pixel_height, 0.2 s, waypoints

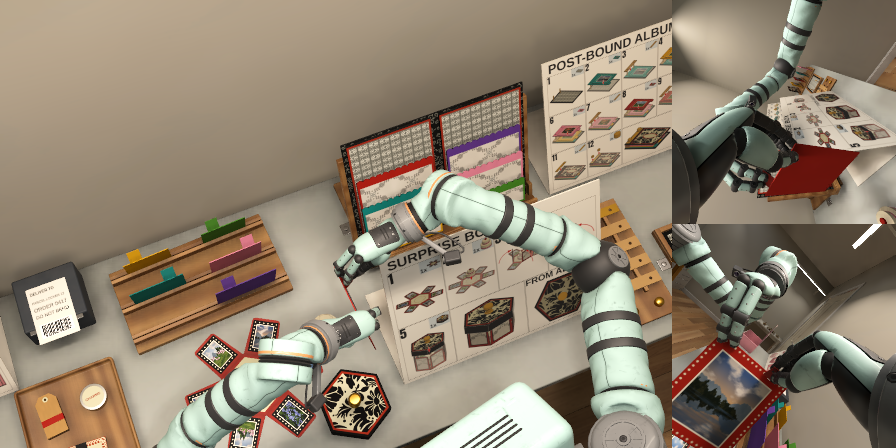R 17 1343 534, -46 85 -26, -78 -53 -33, 0, tips 13 35 104, 20 44 105, 5 45 105. L 37 1353 458, 11 90 43, -88 28 -38, 2, tips 12 -31 104, 20 -46 105, 5 -46 105. Base. Camera 1676, 0 91 42, 100 0 0

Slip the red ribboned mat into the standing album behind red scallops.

R348275333t501509497i499495498m500496498 L356326345500500500519t500511500i500488500m500488500
